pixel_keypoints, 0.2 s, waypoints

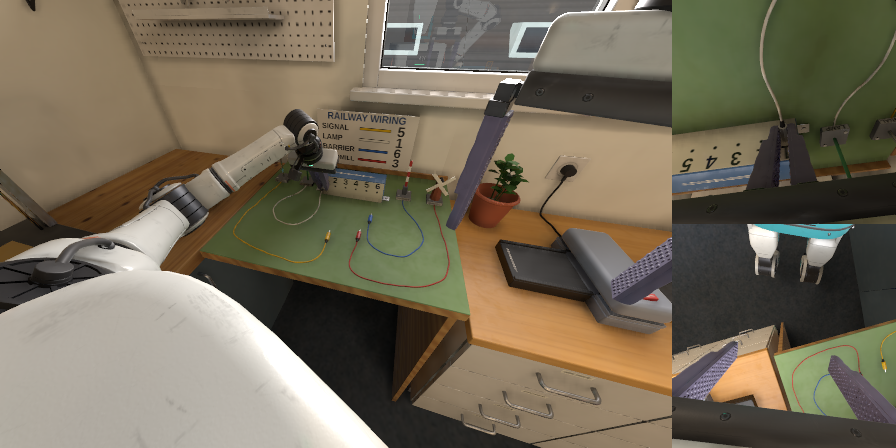R 190 21 218, 0 75 66, -76 -43 49, 128. L -41 -128 738, 14 33 93, -96 -17 21, 11. Camera 438, 0 -75 -66

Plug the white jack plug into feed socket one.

R802331496 L478410500480440502493443498
